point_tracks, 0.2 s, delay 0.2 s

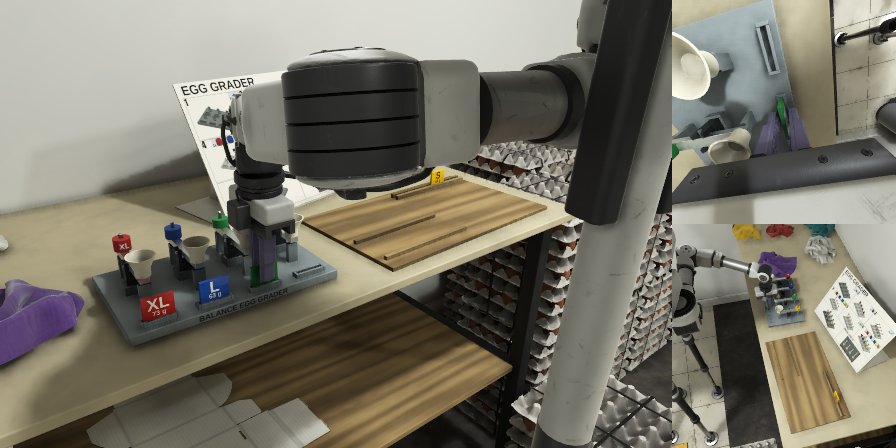R -108 67 797, -2 92 39, 59 33 -74, 15. Base. Camera 423, 1 -92 -39
0: (259.0, 191.8, 0.750)
1: (256.6, 263.5, 0.810)
2: (267.9, 272.6, 0.784)
base: (0.000, 0.000, 0.000)

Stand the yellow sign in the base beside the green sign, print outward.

0: (260.2, 162.0, 0.737)
1: (257.6, 237.1, 0.797)
2: (269.2, 245.5, 0.771)
